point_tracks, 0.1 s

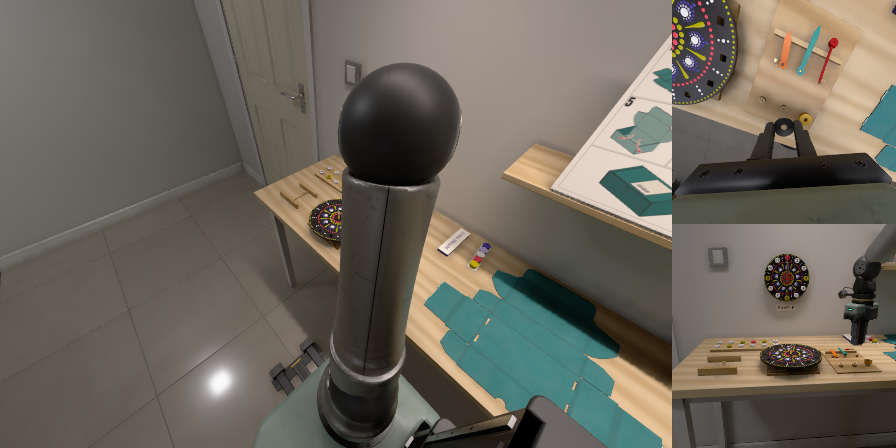R 117 75 726, 0 70 72, 94 25 -25, 27. Base. Camera 672, 0 -70 -72
0: (379.6, 219.7, 0.640)
1: (366.8, 246.1, 0.732)
2: (382.2, 250.5, 0.720)
base: (0.000, 0.000, 0.000)

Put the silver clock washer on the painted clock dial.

0: (379.5, 219.7, 0.640)
1: (371.2, 247.4, 0.728)
2: (377.7, 249.3, 0.723)
base: (0.003, 0.000, 0.000)
